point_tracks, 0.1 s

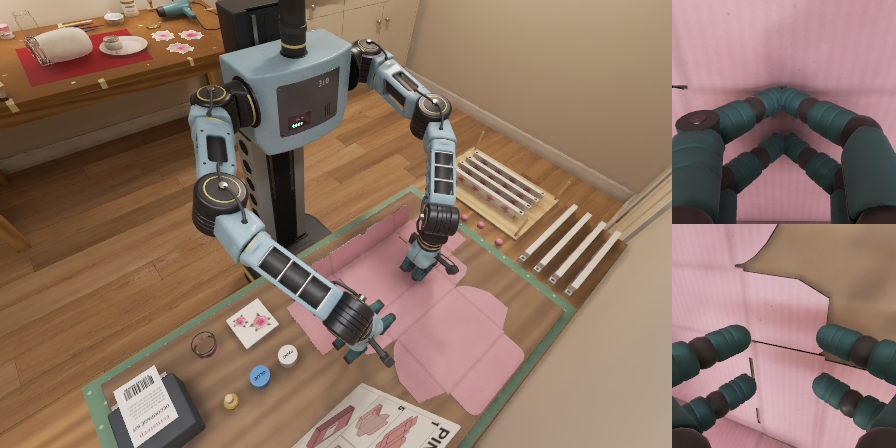R 72 249 746, 23 42 88, -74 66 -12, 36, tips 19 -26 110, 19 26 110, -19 26 111, -19 -26 110. L 215 130 893, -6 64 77, -77 46 -44, 0, tips 19 3 129, 19 -6 129, -19 -4 129, -19 5 129. Base. Camera 782, 6 -63 -77
0: (357.8, 325.5, 0.641)
1: (375.8, 324.4, 0.750)
2: (357.9, 341.7, 0.743)
3: (0.019, -0.026, 0.110)
4: (0.019, 0.026, 0.110)
5: (-0.019, 0.026, 0.111)
6: (-0.019, -0.026, 0.110)
10: (426.4, 245.3, 0.800)
11: (411.9, 273.1, 0.888)
12: (416.8, 269.2, 0.897)
13: (0.019, 0.003, 0.129)
14: (0.019, -0.006, 0.129)
15: (-0.019, -0.004, 0.129)
16: (-0.019, 0.005, 0.129)
base: (0.000, 0.000, 0.000)

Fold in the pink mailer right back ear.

0: (357.0, 333.2, 0.661)
1: (374.5, 330.9, 0.770)
2: (357.2, 347.9, 0.763)
4: (0.019, 0.026, 0.111)
5: (-0.019, 0.026, 0.110)
10: (425.9, 249.1, 0.810)
11: (411.4, 276.2, 0.898)
12: (416.2, 272.3, 0.907)
13: (0.019, -0.023, 0.112)
14: (0.019, 0.032, 0.099)
15: (-0.019, 0.032, 0.099)
16: (-0.019, -0.032, 0.100)
